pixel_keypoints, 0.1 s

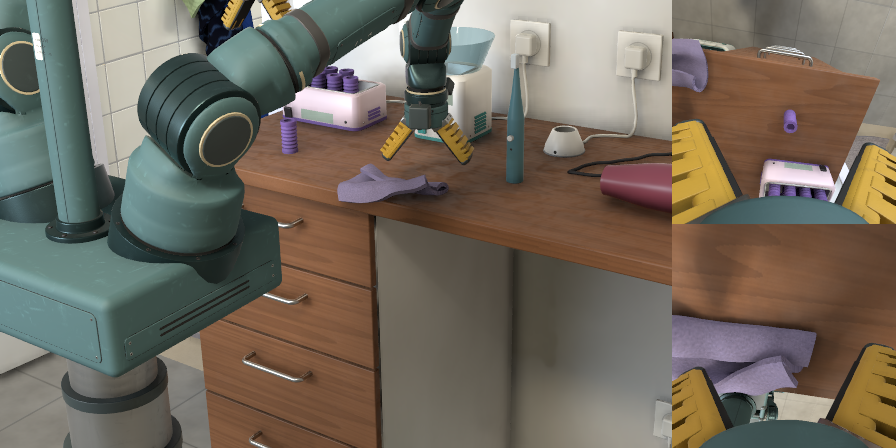R 149 -104 1831, 5 92 38, 96 7 -29, 87. L -127 -325 1897, 4 92 38, -79 -20 57, 87. Camera 1538, -4 -92 -38

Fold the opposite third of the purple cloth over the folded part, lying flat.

R593293510565396509625401510 L420122500400208501450217499
